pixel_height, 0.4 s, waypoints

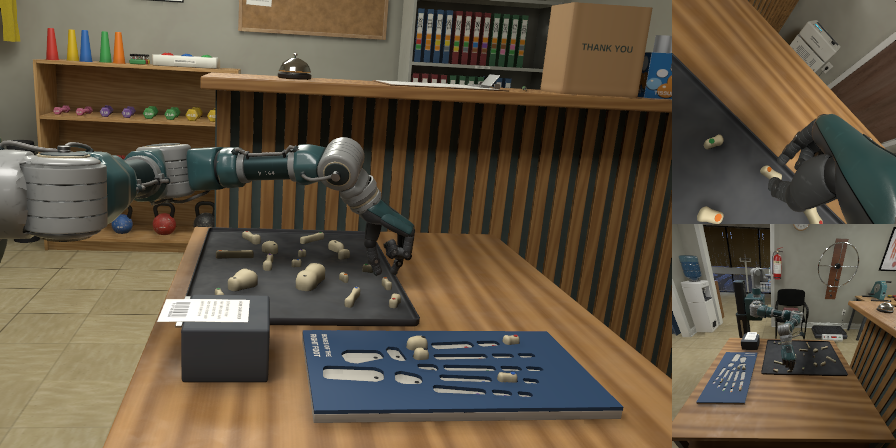R 113 372 1114, 0 100 0, 95 0 31, 7, tips 15 31 124, 15 63 126, 7 43 74, -10 41 66, -22 39 60. Base. Camera 413, 1 26 97, 100 -6 0

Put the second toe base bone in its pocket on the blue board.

R386273030500506500501t500500500i500500500m500500499r500500500l500500500
